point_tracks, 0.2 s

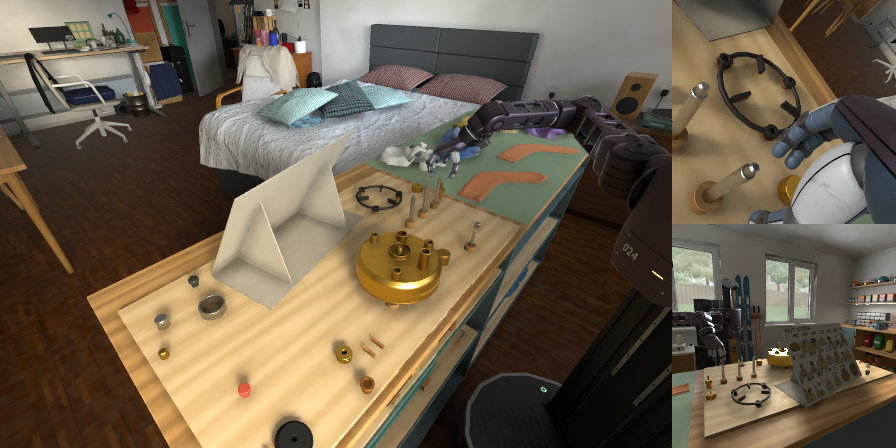R 319 -152 992, 0 82 57, -94 -20 29, 41, tips 12 13 104, 20 66 105, 5 66 105, -8 34 56, -18 33 50. Base. Camera 573, -1 -82 -58
0: (448.5, 133.7, 0.923)
1: (451.2, 174.1, 0.983)
2: (430.5, 171.0, 1.001)
3: (0.012, 0.013, 0.104)
4: (0.020, 0.066, 0.105)
5: (0.005, 0.066, 0.105)
6: (-0.008, 0.034, 0.056)
7: (-0.018, 0.033, 0.050)
base: (0.000, 0.000, 0.000)

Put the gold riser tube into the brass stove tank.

0: (449.8, 137.3, 0.966)
1: (452.5, 176.2, 1.023)
2: (432.9, 172.3, 1.047)
